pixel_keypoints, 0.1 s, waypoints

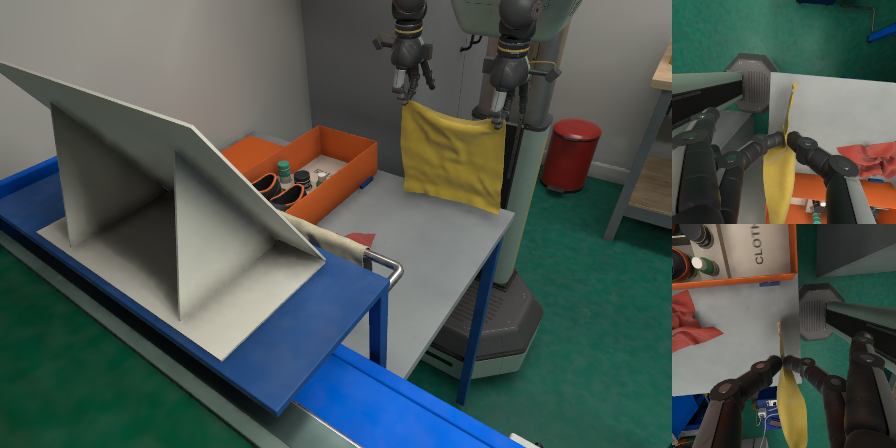R 172 -307 1096, 8 76 64, 59 -55 59, 0, tips 0 -11 143, 23 84 143, 0 7 145, -23 87 141. L 361 -227 992, 7 76 65, -58 56 -59, 0, tips 0 11 143, 23 -79 145, 0 -6 144, -23 -84 143. Base. Camera 711, -5 -79 -61

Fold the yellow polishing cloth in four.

R571235500567312500571308500t500506498i500505496m500491496r500503498 L672264500662346502663342498t500494498i500500500m500507497r500495496 B500500501
